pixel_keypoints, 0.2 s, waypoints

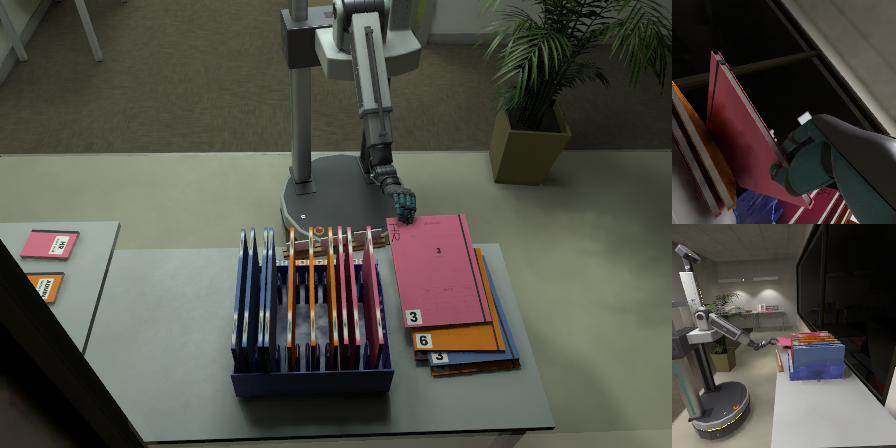R 217 -9 1657, -3 94 -33, 41 -29 -86, 4, tips 20 41 122, 23 63 122, 3 57 121, -13 59 119, -27 76 107. Base. Camera 1359, 3 -65 -76

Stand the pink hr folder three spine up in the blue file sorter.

R566436496570488486573485492t498520491i498485495m500498499r500500500l500500500 B500500500
